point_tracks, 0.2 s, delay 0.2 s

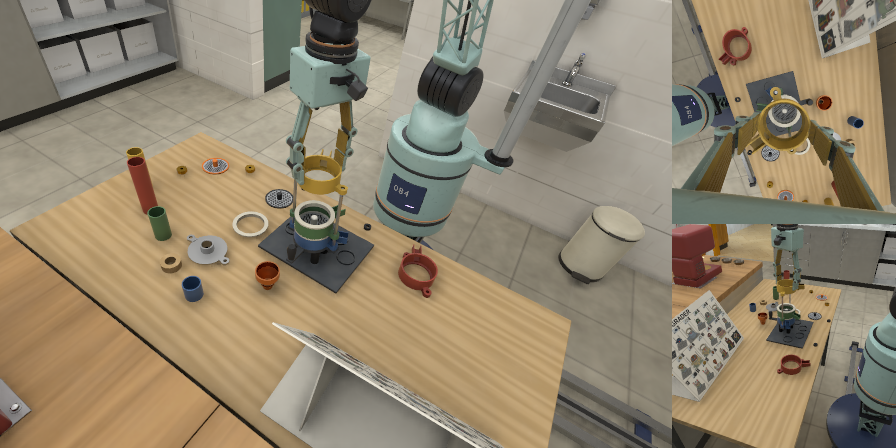R -35 -125 813, -11 71 70, -82 34 -47, 93. Base. Camera 774, 11 -71 -70
0: (324.0, 114.3, 0.730)
1: (340.3, 158.2, 0.840)
2: (296.3, 172.1, 0.787)
base: (0.000, 0.000, 0.000)

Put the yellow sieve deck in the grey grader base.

0: (320.9, 143.1, 0.775)
1: (334.9, 181.8, 0.882)
2: (297.0, 195.0, 0.834)
